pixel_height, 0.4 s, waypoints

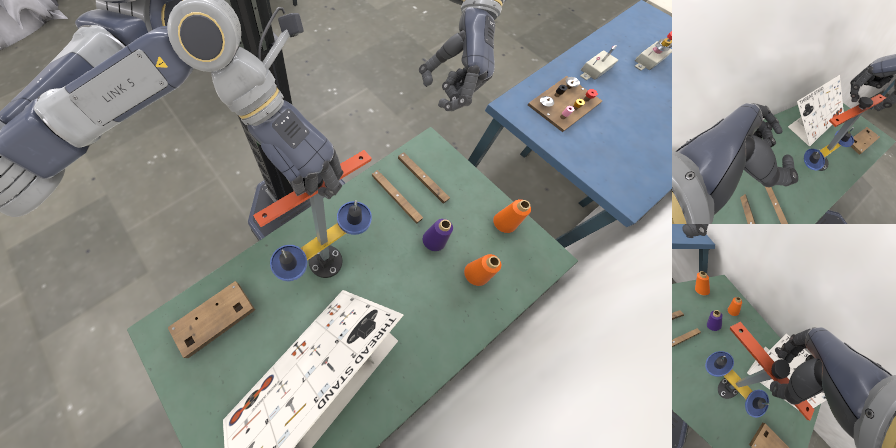R -44 448 277, -1 100 1, 80 2 -59, 39, tips 15 20 124, 23 74 126, 6 74 126, -10 40 66, -21 39 59. L 158 436 428, -57 79 -23, -38 0 93, 23, tips 17 -20 107, 17 -73 108, 6 -44 74, -10 -40 66, -21 -39 60. Base. Camera 900, -1 92 40, 100 1 0

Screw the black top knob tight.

R312176451501408498500t500500500i500500500m500500500r500500500l500500500 L431096463500500500501t500500500i500500500m500500500r500500500l500500500 B500500500
